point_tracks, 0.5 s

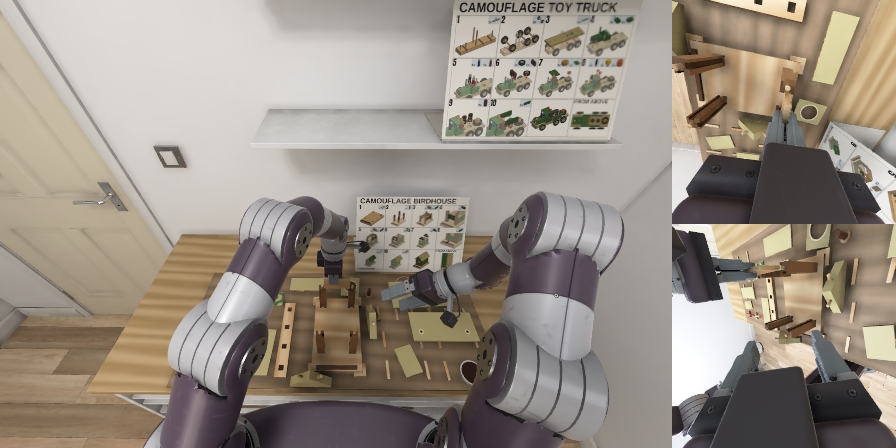R 156 200 687, -73 43 53, 68 46 57, 73. L -8 169 806, -1 73 69, 1 -69 73, 7. Base. Camera 863, 0 -73 -69
0: (437.0, 285.3, 0.623)
1: (384.0, 293.6, 0.660)
2: (403.7, 304.2, 0.713)
10: (332.6, 252.5, 0.723)
11: (332.5, 274.1, 0.815)
12: (332.4, 281.4, 0.796)
base: (0.000, 0.000, 0.000)

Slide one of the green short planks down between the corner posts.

0: (437.0, 285.2, 0.623)
1: (384.0, 293.6, 0.660)
2: (403.7, 304.2, 0.713)
10: (332.5, 254.2, 0.728)
11: (332.4, 276.3, 0.818)
12: (332.4, 281.8, 0.803)
